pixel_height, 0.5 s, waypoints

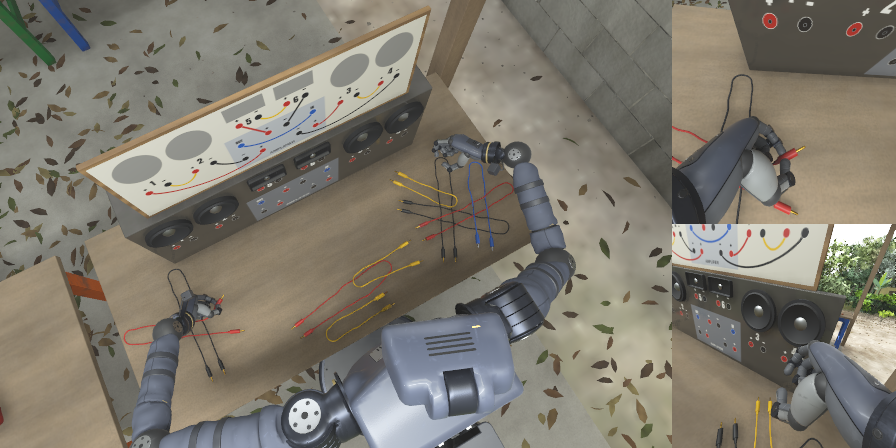R 305 1151 542, -57 81 -14, -62 -31 72, 11, tips 17 29 106, 18 65 108, 6 43 74, -10 40 66, -22 40 59. L -362 1294 126, 68 73 6, 61 -52 -60, 0, tips 19 -36 106, 18 -57 108, 6 -45 63, -10 -43 56, -22 -42 51. Base. Camera 1355, 0 96 29, 100 0 0

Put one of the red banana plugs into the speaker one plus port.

R437160204500500500501t500500501i499500500m500500500r500500500l500500500 L206292094482434473501t502489493i502511493m500500500r500500500l501501501 B500500500
